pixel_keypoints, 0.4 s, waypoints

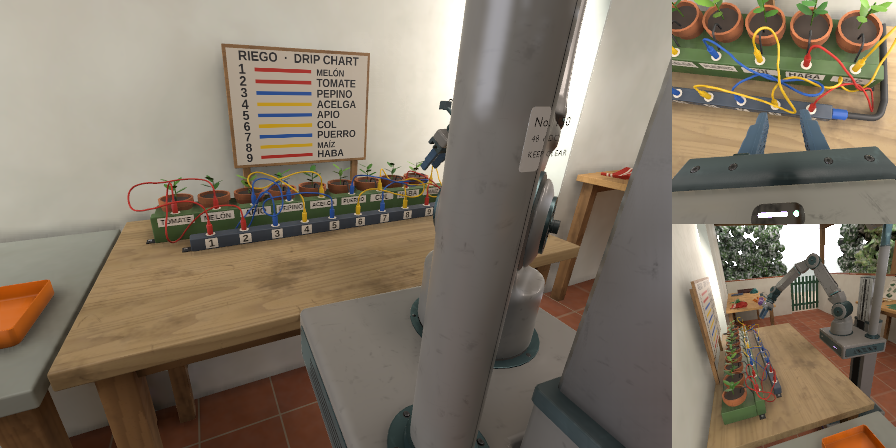R 282 -177 960, -35 55 76, 83 -20 53, 39. Base. Camera 367, 1 -93 -36

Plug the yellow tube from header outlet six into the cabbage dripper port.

done
